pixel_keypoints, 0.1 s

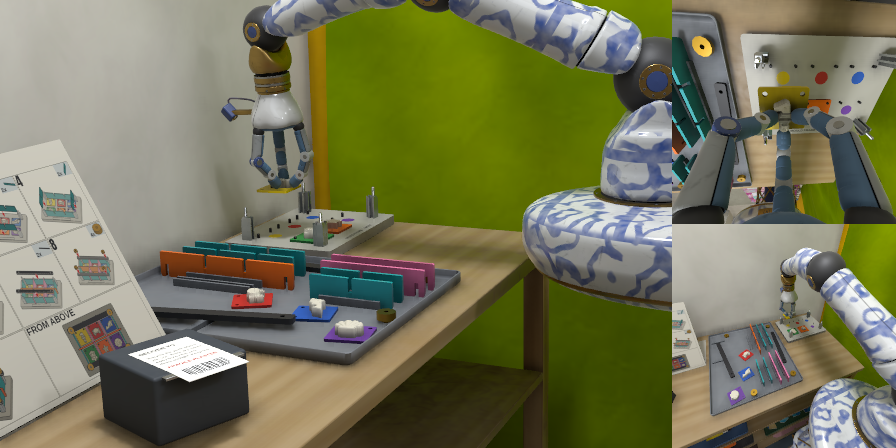R -87 -76 1881, 11 95 29, 81 -25 53, 18, tips 0 -16 146, 16 9 146, -15 8 147. Base. Camera 1286, -4 -97 -24

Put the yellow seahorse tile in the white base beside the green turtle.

R438327500440435502452430498t500504499i493496497m505497498 B499487499
